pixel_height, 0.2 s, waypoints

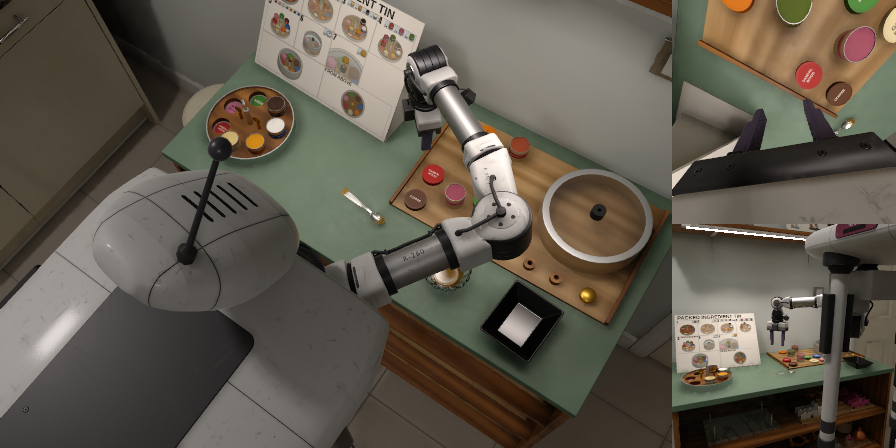R 86 1201 805, 0 100 0, 13 0 -99, 53. Base. Camera 1312, -8 89 44, 100 9 0

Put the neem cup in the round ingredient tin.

R448136107499498500500 B500500500
